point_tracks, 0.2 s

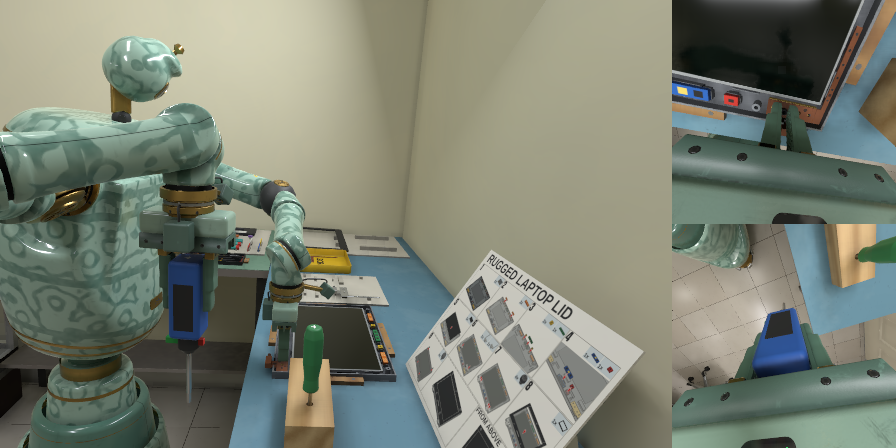R -197 101 605, -7 98 21, 100 8 -3, 42. L -108 265 929, -7 97 22, 7 22 -97, 8. Base. Camera 488, 7 -97 -21
0: (188.0, 210.3, 0.580)
1: (165.2, 296.4, 0.606)
2: (210.8, 300.1, 0.605)
10: (285.2, 297.0, 0.903)
11: (282.2, 355.3, 0.915)
12: (282.8, 348.4, 0.943)
base: (0.000, 0.000, 0.000)

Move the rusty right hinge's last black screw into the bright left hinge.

0: (187.9, 209.5, 0.580)
1: (168.7, 296.0, 0.606)
2: (207.0, 299.1, 0.605)
10: (285.1, 293.9, 0.902)
11: (282.1, 352.2, 0.915)
12: (282.7, 345.7, 0.941)
